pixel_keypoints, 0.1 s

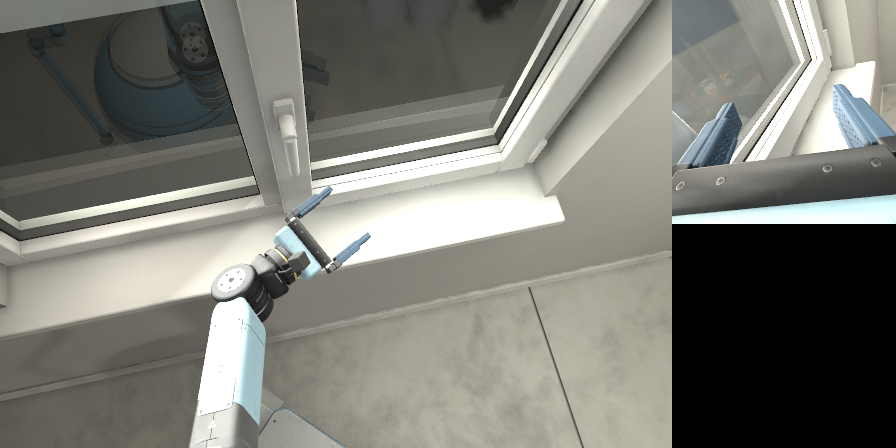R 14 -13 1000, 75 -59 29, 63 77 -4, 94. Camera 2221, 0 -34 -94

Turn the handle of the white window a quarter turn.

R456553487486450487526525498
